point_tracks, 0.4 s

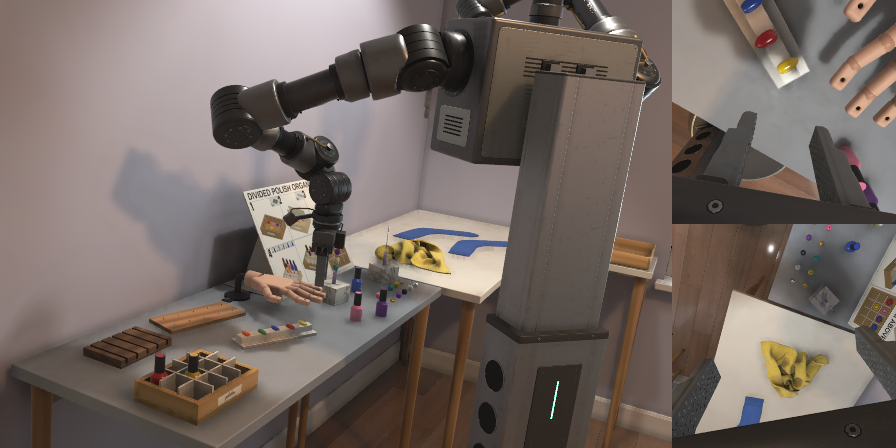R 306 -293 1926, -10 97 22, -99 -8 -12, 110. L -34 122 1622, -11 97 23, 9 -22 97, 44. Base. Camera 628, 10 -97 -23
0: (453.8, 70.0, 1.900)
1: (470.7, 117.3, 1.934)
2: (424.3, 112.6, 1.918)
10: (325.3, 225.8, 1.594)
11: (321.6, 272.5, 1.653)
12: (318.3, 280.8, 1.590)
base: (0.000, 0.000, 0.000)

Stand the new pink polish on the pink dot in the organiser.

0: (453.9, 69.8, 1.899)
1: (470.7, 117.1, 1.934)
2: (424.3, 112.5, 1.918)
10: (351.3, 222.0, 1.680)
11: (350.1, 267.3, 1.737)
12: (341.2, 273.6, 1.677)
